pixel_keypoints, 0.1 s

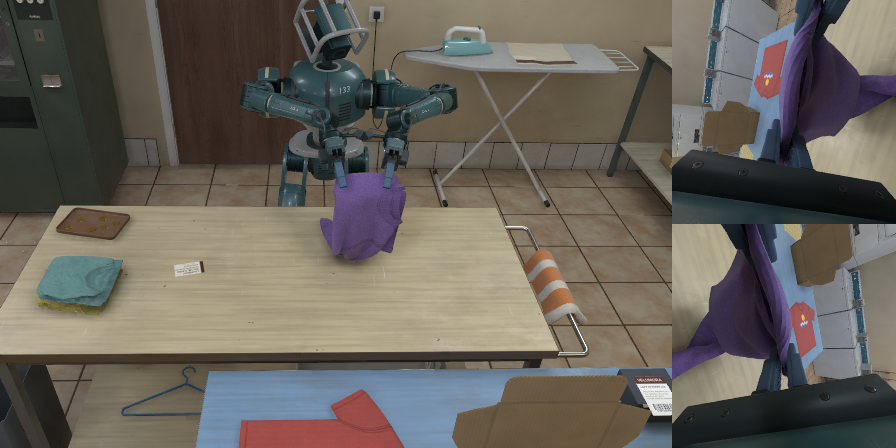R 18 -110 1689, 22 93 -30, 5 -32 -95, 9. L 142 -108 1694, -20 93 -32, -5 31 95, 10. Base. Camera 2050, 3 -80 -59

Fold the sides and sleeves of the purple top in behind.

R496382501505441498506436503 L556384500548442498549437503 B506503500
